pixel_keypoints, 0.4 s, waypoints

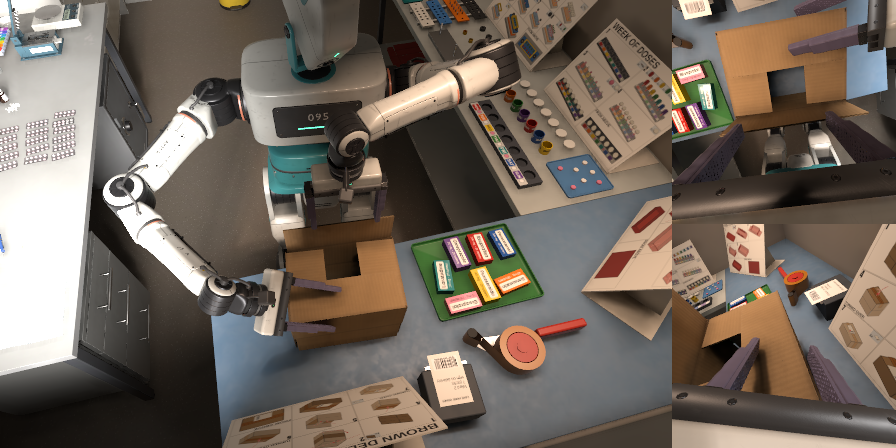R -10 188 941, 84 20 51, -16 98 -12, 76. L 21 -12 927, 1 54 84, -99 12 -6, 128. Base. Camera 1086, -1 -54 -84

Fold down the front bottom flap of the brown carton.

R446618502498596503491657502 L506439543473493539539482539 B500500500
